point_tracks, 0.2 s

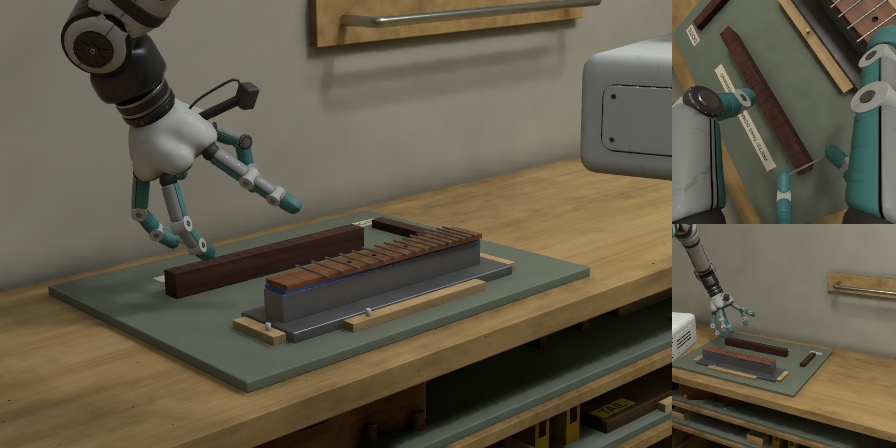R -136 -10 1272, 40 74 54, -64 65 -40, 101, tips 0 -58 147, 109 -35 133, 34 47 147, -34 47 147, -110 -35 131. Base. Camera 415, -2 -97 -26
0: (164.2, 131.3, 1.206)
1: (251.2, 180.2, 1.296)
2: (178.3, 248.9, 1.247)
3: (0.000, -0.058, 0.147)
4: (0.109, -0.035, 0.133)
5: (0.034, 0.047, 0.147)
6: (-0.034, 0.047, 0.147)
7: (-0.110, -0.035, 0.131)
base: (0.000, 0.000, 0.000)

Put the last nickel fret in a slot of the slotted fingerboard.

0: (179.7, 123.2, 1.188)
1: (266.9, 173.4, 1.278)
2: (193.9, 242.6, 1.229)
3: (0.000, -0.058, 0.146)
4: (0.113, -0.036, 0.129)
5: (0.033, 0.047, 0.147)
6: (-0.033, 0.047, 0.147)
7: (-0.114, -0.036, 0.128)
